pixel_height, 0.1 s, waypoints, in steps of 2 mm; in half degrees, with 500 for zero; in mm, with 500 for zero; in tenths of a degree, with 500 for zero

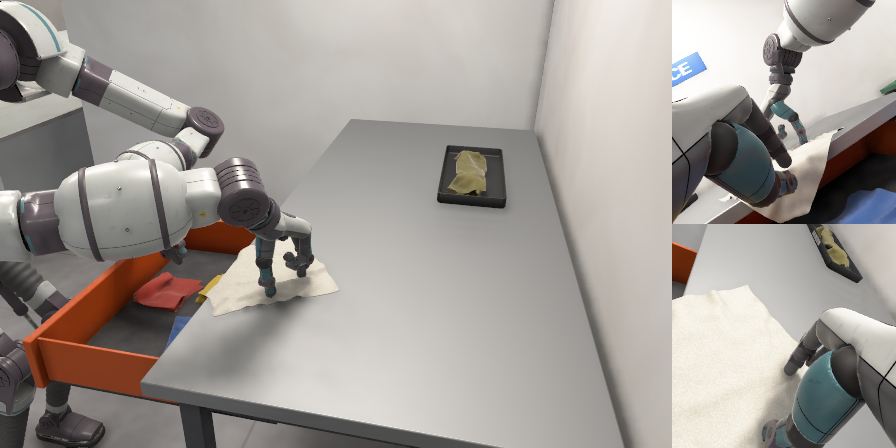R -94 555 894, 0 100 0, 63 0 78, 40, tips 21 16 153, 22 99 155, 8 54 92. L -324 548 983, 64 67 -38, -58 74 34, 0, tips 21 -44 153, 24 -72 155, 9 -54 93. Base. Camera 1435, 0 44 90, 100 0 0

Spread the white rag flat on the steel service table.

R286280436498501502501t500499501i500500500m500500500 L178252443500500500501t500501500i499500500m500500500 B501500500
